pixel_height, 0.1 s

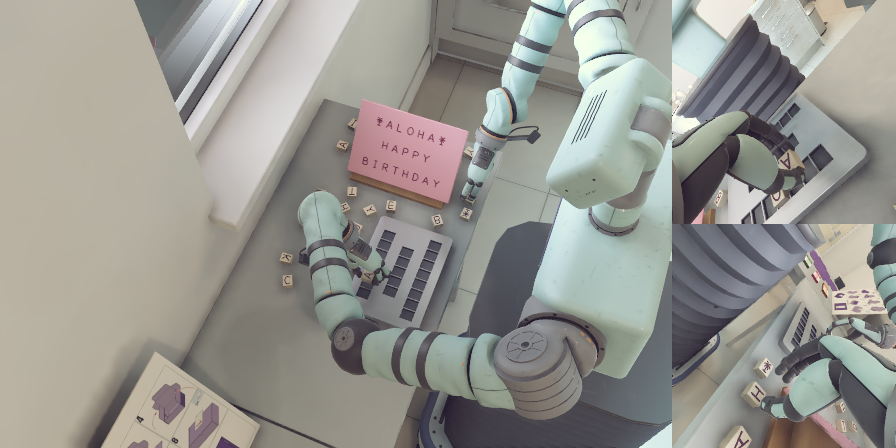R 216 1347 831, -11 99 6, -48 0 -88, 28, tips 13 19 104, 18 60 105, 3 60 105. L -14 1354 632, 0 100 0, -92 0 39, 21, tips 13 -23 105, 18 -56 106, 4 -56 106. Base. Camera 1403, -5 87 49, 100 6 0

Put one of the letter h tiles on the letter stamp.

R472190045500500500500t500500500i500499500m500501500 L367277043500501500485t500495499i500503499m500502499 B500500500
